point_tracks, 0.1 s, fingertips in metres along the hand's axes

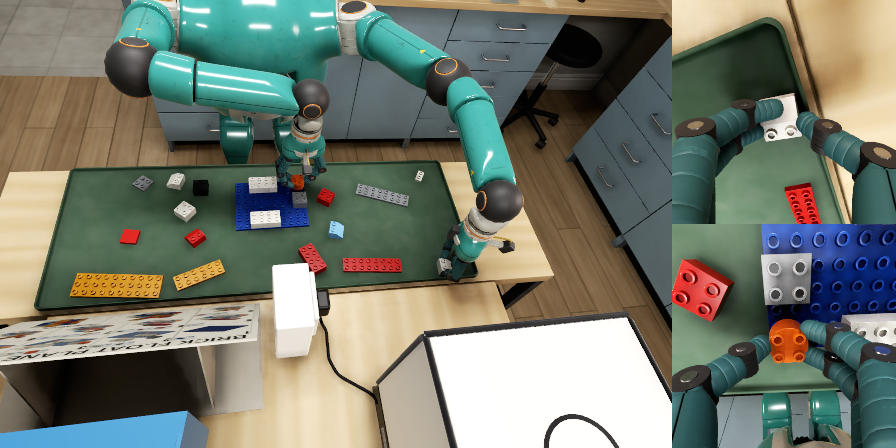R -85 -104 946, -16 54 83, -97 6 -23, 21, tips 0 -18 145, 12 20 146, -12 21 146. L 244 89 876, -13 54 83, -25 79 -56, 17, tips 0 18 143, 12 -9 142, -12 -23 147. Base. Camera 778, 12 -54 -83
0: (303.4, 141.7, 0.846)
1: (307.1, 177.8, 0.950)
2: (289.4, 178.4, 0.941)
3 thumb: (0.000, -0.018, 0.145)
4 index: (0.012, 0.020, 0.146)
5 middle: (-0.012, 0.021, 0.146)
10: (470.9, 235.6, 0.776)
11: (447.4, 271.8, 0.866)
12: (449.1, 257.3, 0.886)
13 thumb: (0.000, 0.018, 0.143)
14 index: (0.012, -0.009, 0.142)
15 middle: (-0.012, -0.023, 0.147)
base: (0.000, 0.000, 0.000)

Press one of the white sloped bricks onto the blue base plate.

0: (302.5, 142.2, 0.848)
1: (303.1, 178.2, 0.950)
2: (291.9, 178.6, 0.944)
3 thumb: (0.000, 0.011, 0.130)
4 index: (0.012, -0.006, 0.134)
5 middle: (-0.012, -0.007, 0.134)
10: (470.9, 235.3, 0.776)
11: (447.8, 268.1, 0.870)
12: (448.7, 260.2, 0.882)
13 thumb: (0.000, 0.003, 0.137)
14 index: (0.012, -0.005, 0.141)
15 middle: (-0.012, -0.003, 0.140)
